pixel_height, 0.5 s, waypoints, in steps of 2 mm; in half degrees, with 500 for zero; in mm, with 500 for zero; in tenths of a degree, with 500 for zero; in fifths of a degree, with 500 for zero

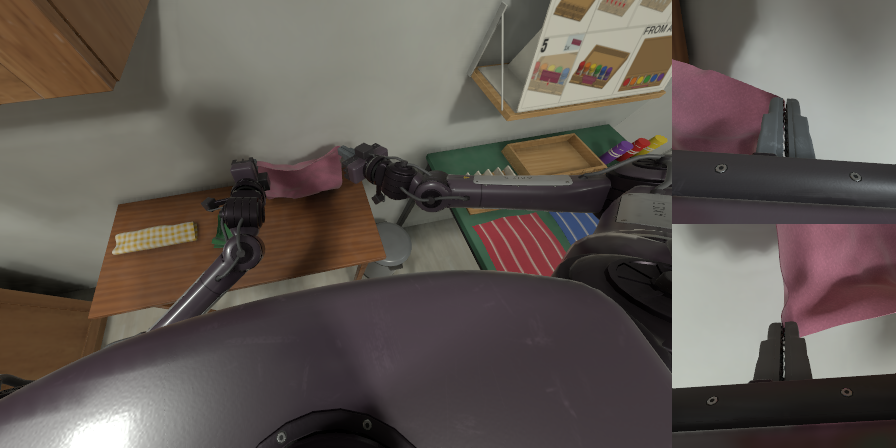R 20 468 464, -57 33 75, -80 0 -60, 2. L -223 467 413, -19 35 92, -7 -94 34, 2. Base. Head -12 63. Camera 1458, 0 89 45, 100 0 0

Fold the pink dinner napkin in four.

R347185464498500498502 L260199465491499499502 B500500500
